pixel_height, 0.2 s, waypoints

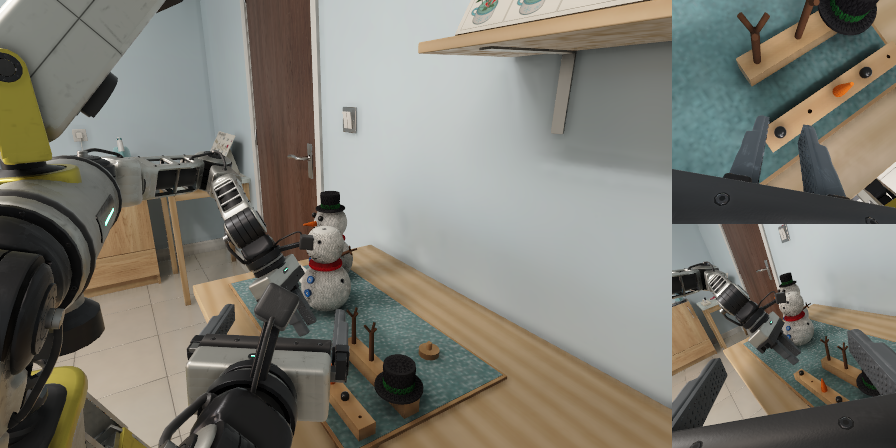R -61 228 369, 4 7 100, 100 5 -5, 110. L -65 404 641, 49 86 -15, -29 0 -96, 28. Base. Camera 498, -1 31 95, 100 2 0

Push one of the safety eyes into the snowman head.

R282319270500500500500 L304324091500501500500 B500500500
